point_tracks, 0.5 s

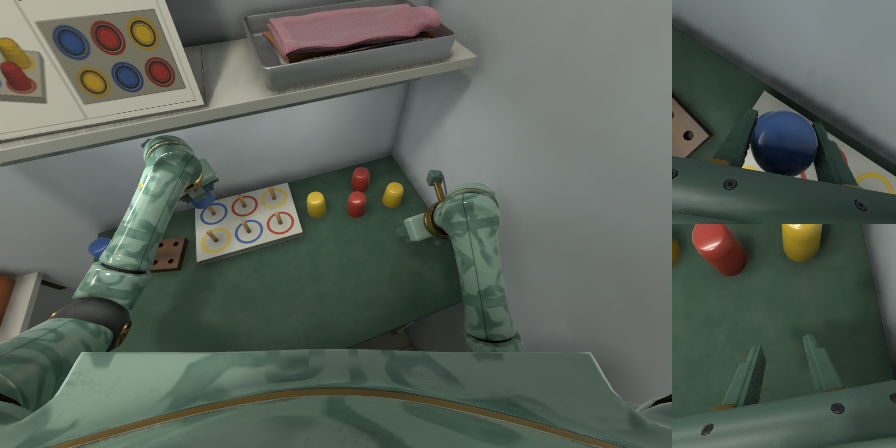R 180 13 586, -15 15 98, 94 -30 19, 40. L -360 -83 633, -32 13 94, 77 -54 34, 53. Base. Head 0 58. Camera 605, 0 -53 -85
0: (437.2, 220.2, 0.469)
1: (398.4, 232.0, 0.581)
2: (420.4, 224.5, 0.592)
10: (185.1, 176.7, 0.521)
11: (210.2, 184.1, 0.646)
12: (183.2, 198.1, 0.621)
base: (0.000, 0.000, 0.000)
head: (0.001, 1.012)

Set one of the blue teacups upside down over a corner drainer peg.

0: (437.2, 220.3, 0.469)
1: (398.4, 232.1, 0.581)
2: (420.4, 224.6, 0.592)
10: (187.4, 180.6, 0.528)
11: (211.3, 187.5, 0.652)
12: (186.1, 200.5, 0.629)
